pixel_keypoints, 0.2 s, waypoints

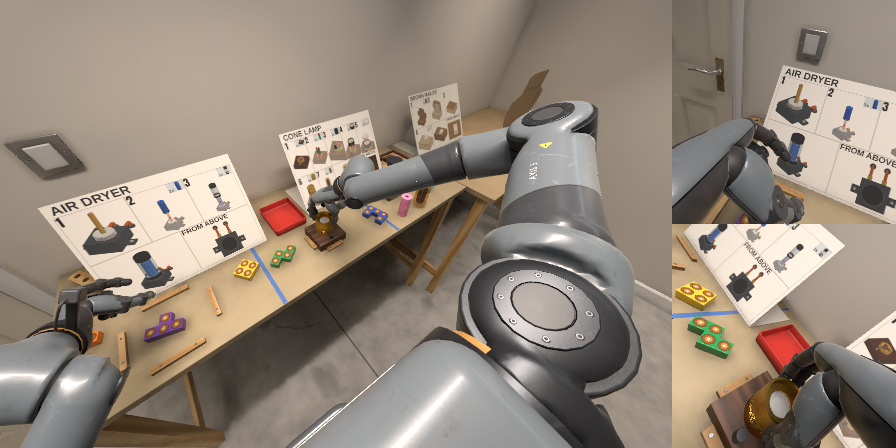R -39 -18 738, 0 71 71, -87 -35 35, 51, tips 16 11 123, 26 79 125, 6 78 125, -13 42 57. L -415 138 460, 21 0 98, 95 22 -21, 29, tips 16 -15 123, 26 -77 125, 6 -44 74, -13 -40 66. Base. Head -33 45. Camera 593, 0 -71 -71

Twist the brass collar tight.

R486446497493497497481484500t503527495i499485497m500485496r500501499 L213633499307604501291595498t500500500i500500500m500500500r500500500 B500500500 E501500
